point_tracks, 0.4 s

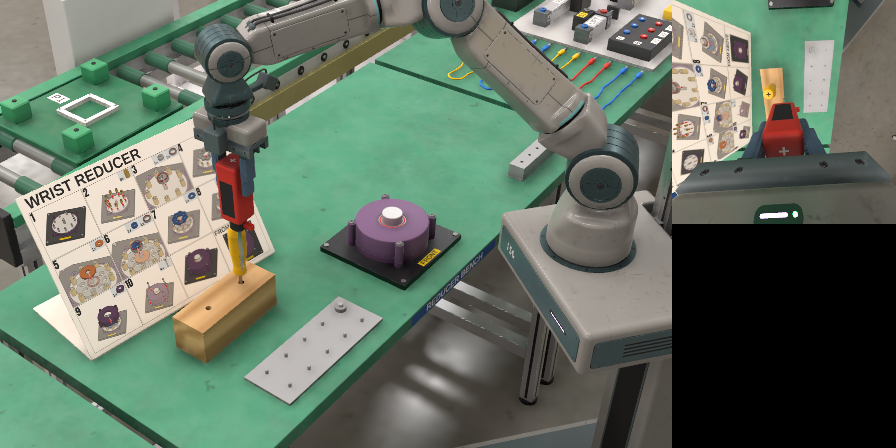R -160 -66 1512, 2 81 59, 82 33 -47, 42. Base. Camera 1152, 0 -81 -59
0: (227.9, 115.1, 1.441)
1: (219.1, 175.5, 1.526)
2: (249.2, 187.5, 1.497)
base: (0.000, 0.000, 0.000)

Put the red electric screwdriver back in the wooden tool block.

0: (189.7, 140.1, 1.440)
1: (185.1, 199.8, 1.523)
2: (209.3, 210.8, 1.498)
